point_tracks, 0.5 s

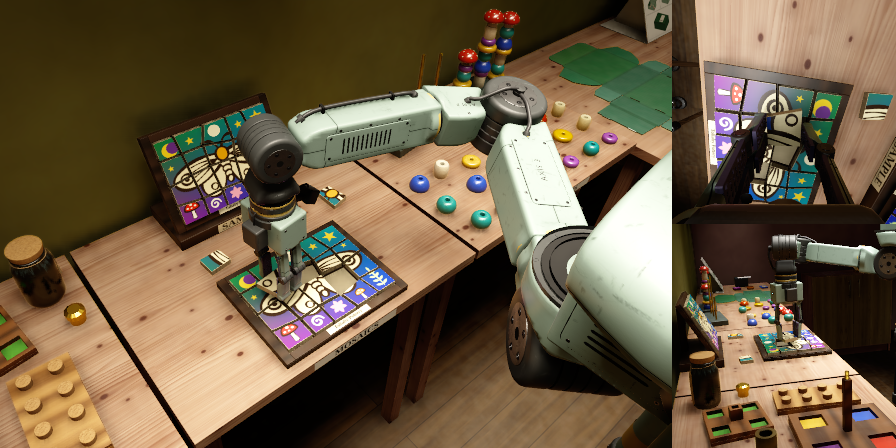R -93 81 878, -3 72 69, -74 -48 47, 41. Base. Camera 1418, 3 -73 -69
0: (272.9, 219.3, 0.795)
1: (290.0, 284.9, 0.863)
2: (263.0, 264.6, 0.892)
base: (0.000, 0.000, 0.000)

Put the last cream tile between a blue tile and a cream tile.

0: (325.1, 209.3, 0.818)
1: (339.9, 261.1, 0.907)
2: (306.7, 267.0, 0.895)
